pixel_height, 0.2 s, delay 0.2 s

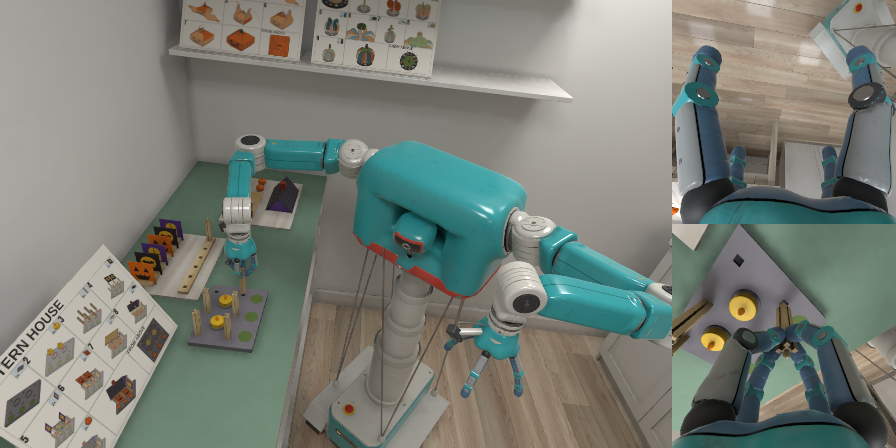R -191 823 895, 1 100 3, 100 -1 -6, 7, tips 0 -7 123, 10 0 122, 0 13 123, -10 0 122. L 352 669 504, 0 100 0, -76 0 65, 126, tips 0 73 123, 73 0 123, 0 -73 123, -73 0 123. Base. Camera 934, 6 58 82, 100 -10 0

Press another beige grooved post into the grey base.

R241275096501500500493t500529476i462500463m500460462r536500465 L481367265 B500500500
